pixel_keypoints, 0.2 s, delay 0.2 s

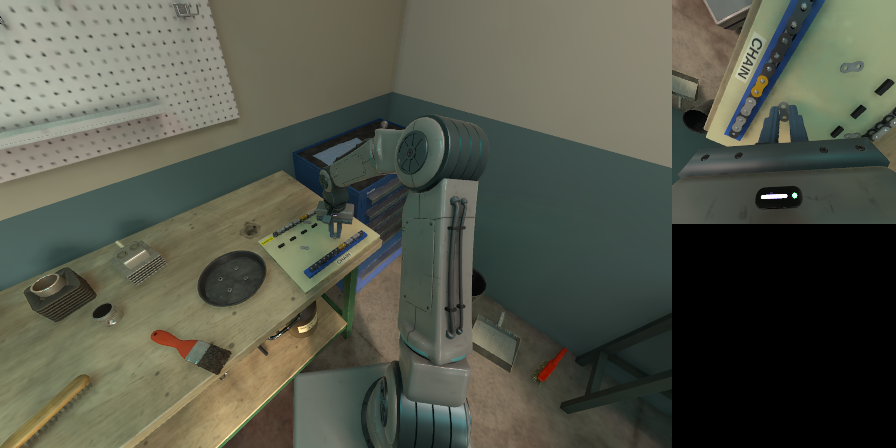R -2 33 810, 0 72 70, -99 -12 12, 13. Base. Camera 643, 0 -72 -70

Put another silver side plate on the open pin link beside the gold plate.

R497485445500529448496524454 B500500500
